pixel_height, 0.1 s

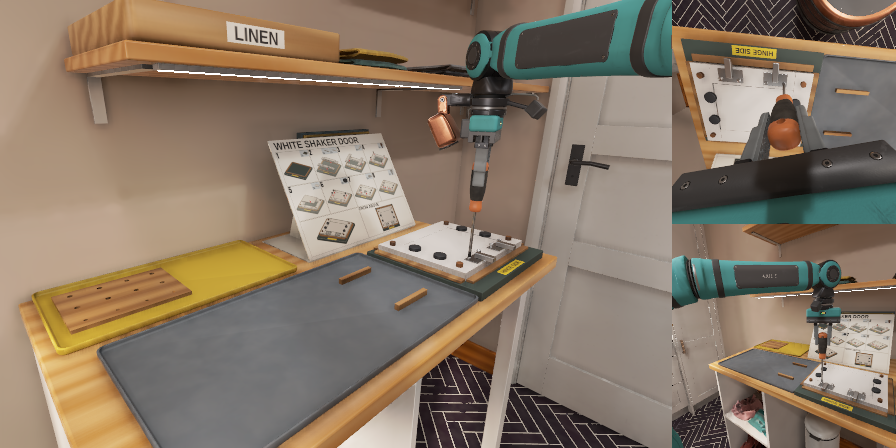R 288 139 758, 0 100 -1, -46 -1 -89, 31. Base. Camera 352, 0 30 95, 100 -1 0

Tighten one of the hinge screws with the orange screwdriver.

R479179210501578499494 B500500500
